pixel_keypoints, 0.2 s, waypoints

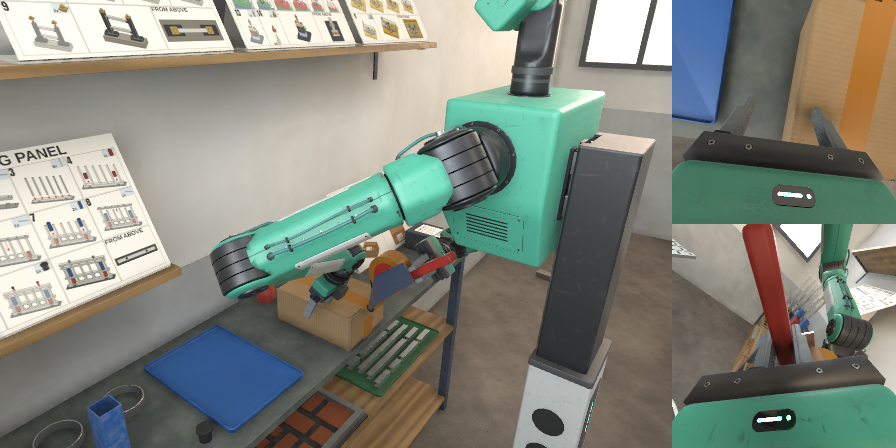R 201 121 1182, -60 32 -73, -51 -86 4, 22. L -47 220 1287, -36 72 59, 59 -31 75, 79. Base. Camera 1619, 1 -92 -39

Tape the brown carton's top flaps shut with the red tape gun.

R601554504582586505577575504 L497579503493610504469636499 B500500500
